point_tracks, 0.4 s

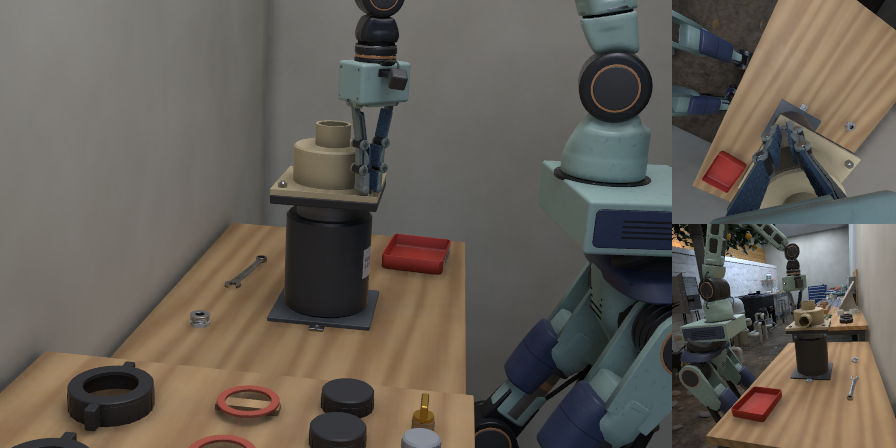R 51 -70 1379, -4 96 28, -80 14 -59, 12. Camera 571, 4 -96 -28
0: (371.9, 101.4, 1.346)
1: (375.6, 177.0, 1.389)
2: (359.6, 179.2, 1.370)

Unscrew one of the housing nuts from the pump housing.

0: (371.8, 101.5, 1.345)
1: (373.6, 175.3, 1.400)
2: (361.5, 181.1, 1.359)
